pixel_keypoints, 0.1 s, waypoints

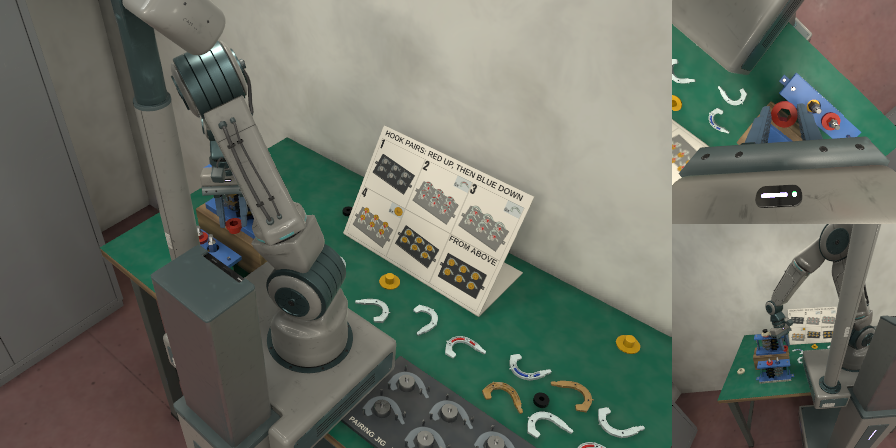R -226 -7 1444, 3 90 44, -100 5 -3, 36. Base. Camera 1971, -1 -75 -66

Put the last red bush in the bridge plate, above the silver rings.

R369419505387493505367496504 B500500500
